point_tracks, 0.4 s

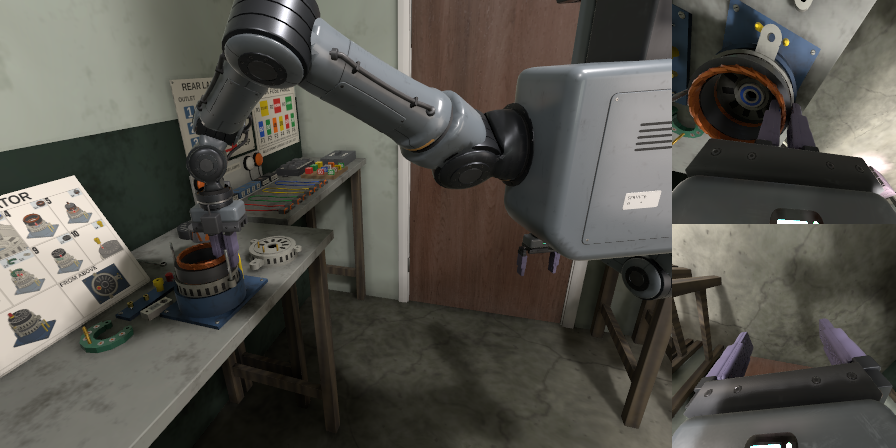R 659 150 1213, 7 92 38, -100 8 -3, 94. L -225 74 769, 7 92 38, 99 -2 -13, 16. Base. Camera 1288, -7 -92 -38
0: (540.7, 235.4, 1.167)
1: (552.5, 267.1, 1.215)
2: (518.4, 270.1, 1.211)
10: (216.0, 204.5, 0.723)
11: (235.3, 258.6, 0.767)
12: (218.9, 258.8, 0.771)
base: (0.000, 0.000, 0.000)

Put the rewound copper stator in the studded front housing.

0: (540.2, 235.3, 1.168)
1: (551.9, 267.0, 1.215)
2: (517.9, 270.0, 1.212)
10: (216.3, 205.6, 0.724)
11: (230.9, 259.7, 0.768)
12: (221.7, 259.6, 0.771)
